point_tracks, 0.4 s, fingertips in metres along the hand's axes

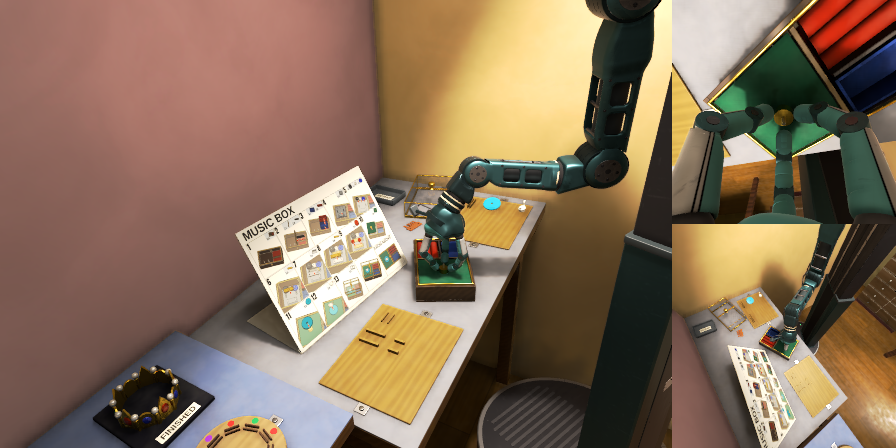R 267 97 1150, 9 87 48, 97 -19 17, 25, tips 0 -21 151, 18 10 151, -18 10 151. Base. Camera 734, -10 -87 -48
0: (444.0, 219.8, 1.092)
1: (434.5, 264.1, 1.146)
2: (451.3, 260.3, 1.154)
3 thumb: (0.000, -0.021, 0.151)
4 index: (0.018, 0.010, 0.151)
5 middle: (-0.018, 0.010, 0.151)
base: (0.000, 0.000, 0.000)

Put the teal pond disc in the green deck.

0: (444.4, 208.7, 1.078)
1: (433.9, 254.2, 1.132)
2: (452.5, 250.2, 1.140)
3 thumb: (0.000, -0.023, 0.152)
4 index: (0.020, 0.011, 0.152)
5 middle: (-0.020, 0.011, 0.152)
